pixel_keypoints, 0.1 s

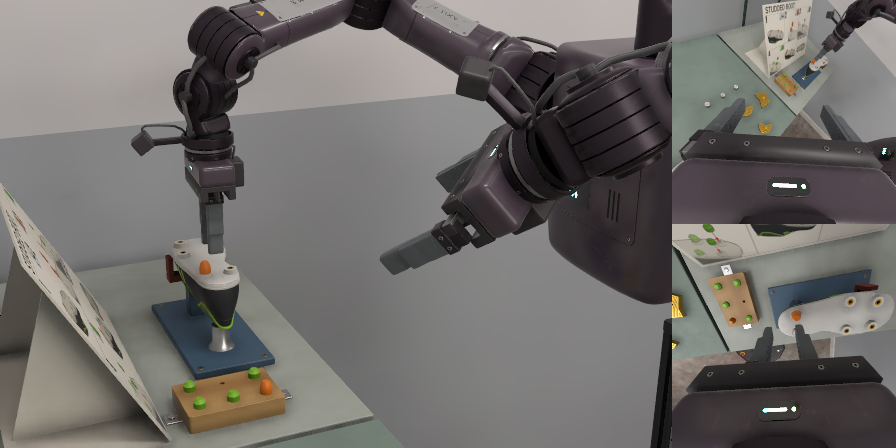R -172 22 1346, 0 94 33, -33 -31 89, 32. L 80 -6 862, -59 33 74, 47 -61 64, 110. Base. Camera 656, -1 -94 -33

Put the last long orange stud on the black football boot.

R383409480398542485374528476 L687415500
